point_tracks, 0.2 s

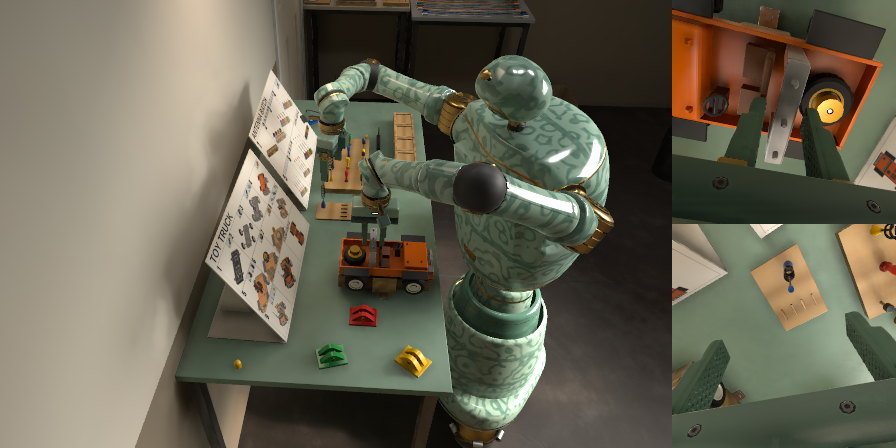R -13 -164 1453, -1 75 67, 34 -63 70, 99. L 93 40 1275, 1 75 66, -100 -4 6, 31. Base. Camera 1017, 0 -75 -66
0: (330.6, 128.8, 1.373)
1: (323.2, 177.2, 1.411)
2: (337.5, 154.3, 1.495)
10: (374.4, 201.4, 1.196)
11: (362.2, 238.4, 1.276)
12: (382.6, 239.3, 1.273)
base: (0.000, 0.000, 0.000)

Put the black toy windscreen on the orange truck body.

0: (331.8, 122.7, 1.371)
1: (326.4, 167.3, 1.423)
2: (336.8, 152.5, 1.478)
10: (374.4, 195.9, 1.185)
11: (362.1, 233.6, 1.265)
12: (382.7, 234.5, 1.262)
